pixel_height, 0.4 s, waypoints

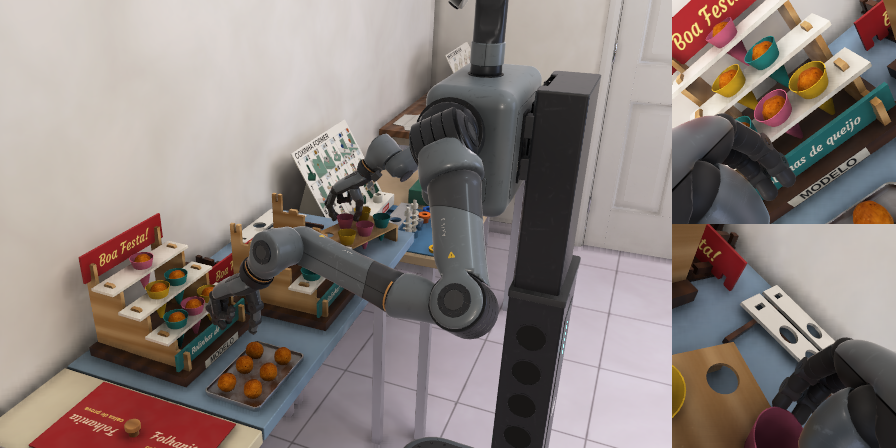R 21 752 1692, 0 100 0, -97 0 24, 43, tips 17 17 123, 26 77 124, 6 76 124, -13 40 63. L -199 725 1108, 1 100 0, 91 -1 -41, 46, tips 16 -15 124, 26 -78 125, 6 -78 124, -13 -40 67. Base. Camera 837, 0 42 91, 100 1 0

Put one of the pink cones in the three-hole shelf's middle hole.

R344211095500500500485t500504499i500499500m500497500r500501498 L238322112500500500501t500500500i500500501m500500499r500500500
